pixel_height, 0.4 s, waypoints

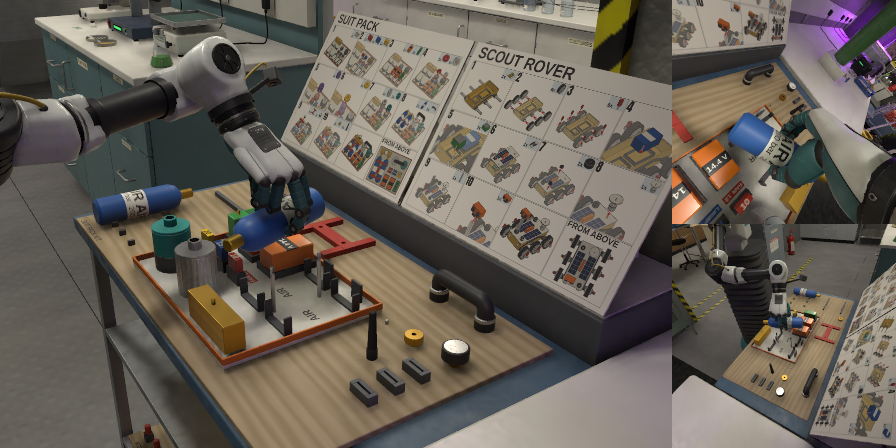R -83 413 924, -5 100 6, 80 7 -59, 42, tips 15 18 124, 23 75 125, 6 75 125, -10 43 56, -22 42 51. Base. Camera 535, 0 42 91, 100 0 0

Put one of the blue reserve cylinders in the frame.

R302251099500536500485t503536489i498481496m500483494r500499500l500500500 B500500500
